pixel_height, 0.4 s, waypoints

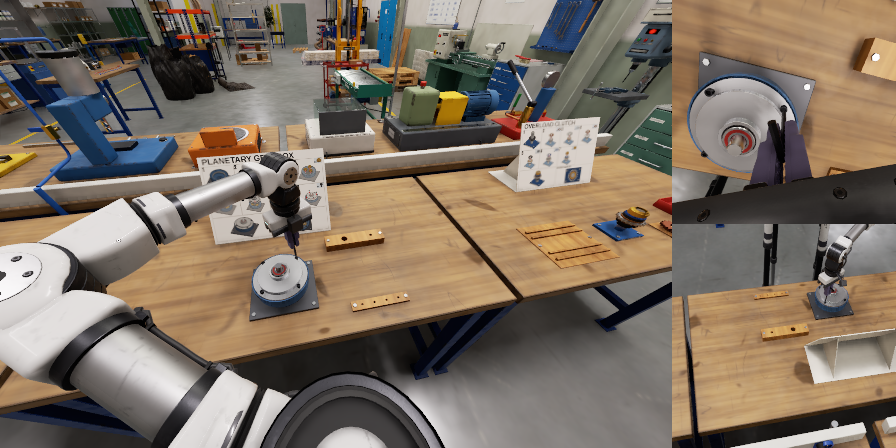R -119 462 423, 0 100 0, 78 0 62, 5. Base. Camera 607, 0 68 73, 100 0 0

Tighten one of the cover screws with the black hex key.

R293243141499396500495 B500500500
